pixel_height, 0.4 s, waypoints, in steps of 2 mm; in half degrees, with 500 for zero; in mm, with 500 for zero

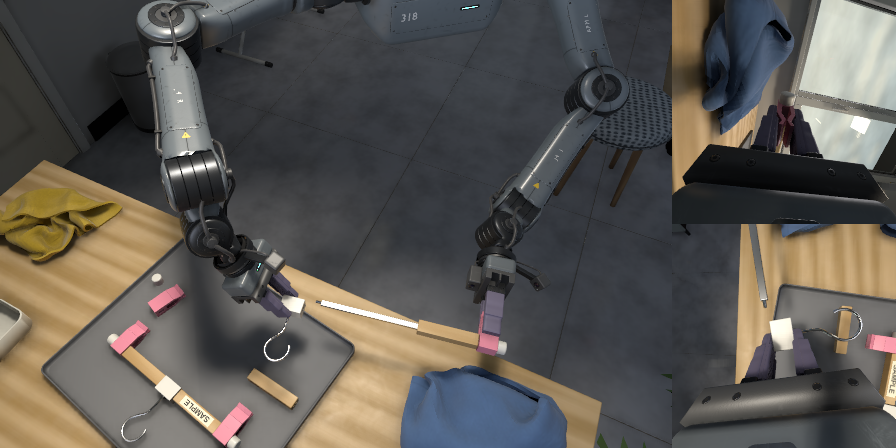R -114 752 398, 47 87 -14, -28 0 -96, 27. L 231 754 339, -27 0 -96, 3 -100 -1, 21. Camera 1630, -3 80 60, 100 3 0

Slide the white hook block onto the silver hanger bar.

R292294443501500500474 L489331439500500500479
